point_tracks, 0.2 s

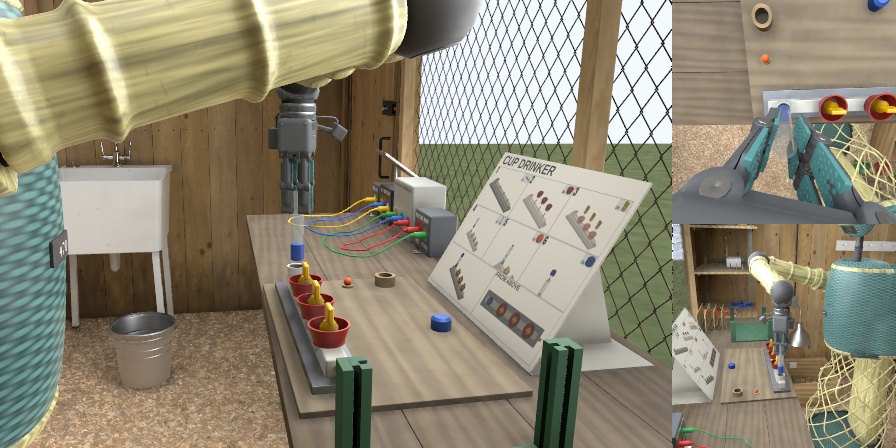R -69 -39 1058, -2 98 21, -12 21 -97, 21. Base. Camera 374, 1 -98 -21
0: (296.2, 132.9, 1.033)
1: (298.0, 199.1, 1.078)
2: (293.9, 203.1, 1.039)
base: (0.000, 0.000, 0.000)

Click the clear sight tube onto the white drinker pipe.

0: (296.3, 138.2, 1.036)
1: (297.1, 205.0, 1.071)
2: (295.1, 207.0, 1.052)
